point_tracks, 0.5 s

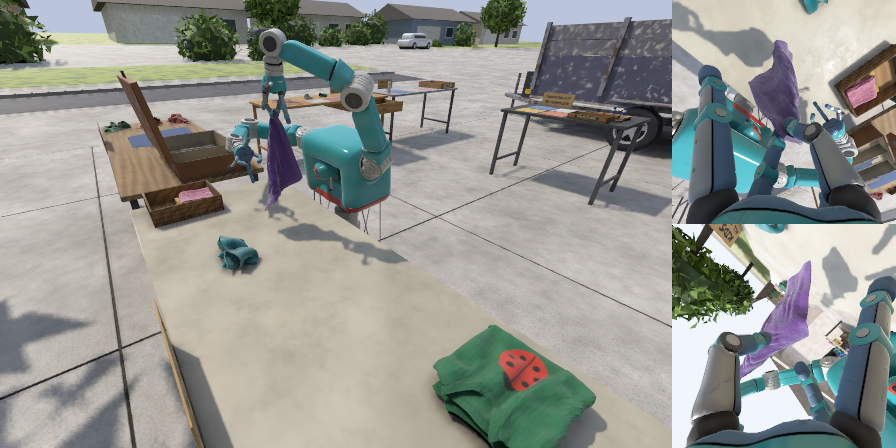R -347 -254 1317, 56 54 -63, 83 -30 47, 40, tips 0 -27 123, 96 0 109, 0 26 123, -97 0 108. L -207 -374 1078, -9 79 60, -76 33 -55, 0, tips 0 8 126, 83 0 119, 0 -4 127, -76 0 122. Base. Camera 640, -1 -87 -49
0: (240.5, 150.3, 1.392)
1: (244.2, 163.3, 1.302)
2: (258.0, 160.3, 1.331)
3: (0.000, -0.027, 0.123)
4: (0.096, 0.000, 0.109)
5: (0.000, 0.026, 0.123)
6: (-0.097, 0.000, 0.108)
10: (273.1, 75.0, 1.006)
11: (271.4, 113.3, 1.073)
12: (276.5, 112.5, 1.084)
13: (0.000, 0.008, 0.126)
14: (0.083, 0.000, 0.119)
15: (0.000, -0.004, 0.127)
16: (-0.076, 0.000, 0.122)
base: (0.000, 0.000, 0.000)

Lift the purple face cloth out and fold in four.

0: (240.5, 150.3, 1.392)
1: (244.2, 163.3, 1.302)
2: (257.9, 160.2, 1.331)
4: (0.097, 0.000, 0.109)
5: (0.000, 0.026, 0.124)
6: (-0.098, 0.000, 0.108)
10: (273.1, 74.9, 1.006)
11: (271.4, 113.3, 1.073)
12: (276.5, 112.5, 1.084)
13: (0.000, -0.014, 0.111)
14: (0.085, 0.000, 0.117)
15: (0.000, 0.027, 0.106)
